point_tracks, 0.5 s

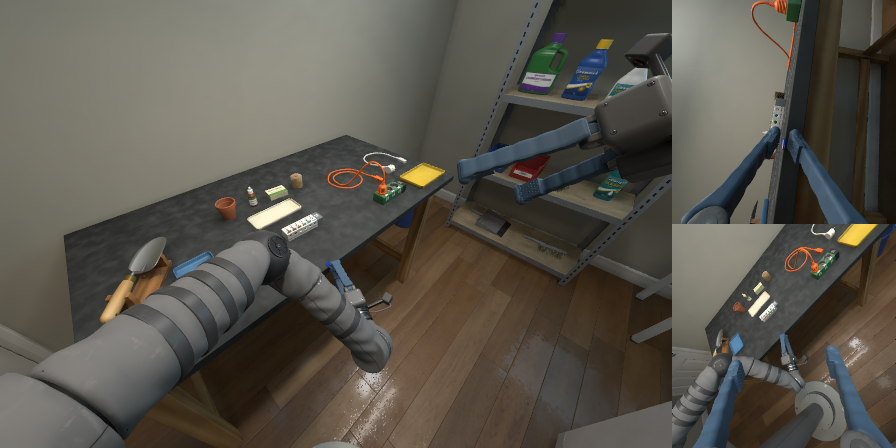R 237 -60 347, -46 23 86, 89 17 43, 124. L -2 134 724, -34 -61 71, 0 76 65, 13. Camera 1435, 0 -76 -65
0: (618.7, 138.5, 0.244)
1: (464.8, 169.1, 0.316)
2: (523.3, 193.0, 0.378)
10: (349.5, 299.7, 0.639)
11: (334.4, 270.0, 0.735)
12: (334.5, 263.2, 0.714)

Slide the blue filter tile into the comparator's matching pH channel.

10: (349.4, 299.7, 0.639)
11: (334.4, 268.7, 0.731)
12: (334.4, 264.5, 0.718)
